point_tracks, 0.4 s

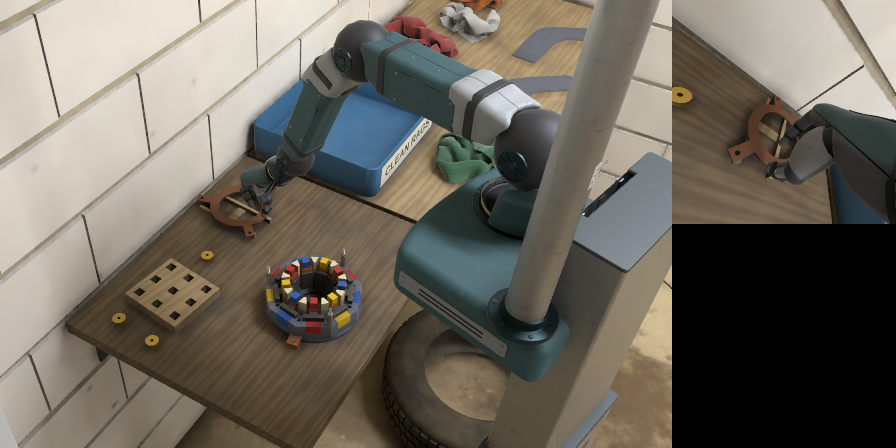R -177 -38 1724, -2 70 71, -71 -51 48, 17, tips 15 25 124, 15 70 125, 7 43 74. Base. Camera 1214, 5 -73 -68
0: (253.5, 165.9, 1.639)
1: (261.7, 210.2, 1.715)
2: (251.0, 202.2, 1.733)
3: (0.015, 0.025, 0.124)
4: (0.015, 0.070, 0.125)
5: (0.007, 0.043, 0.074)
base: (0.000, 0.000, 0.000)

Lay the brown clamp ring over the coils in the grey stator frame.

0: (253.8, 167.9, 1.643)
1: (262.2, 212.1, 1.719)
2: (251.4, 204.2, 1.737)
4: (0.015, 0.069, 0.125)
5: (0.007, 0.043, 0.075)
base: (0.000, 0.000, 0.001)
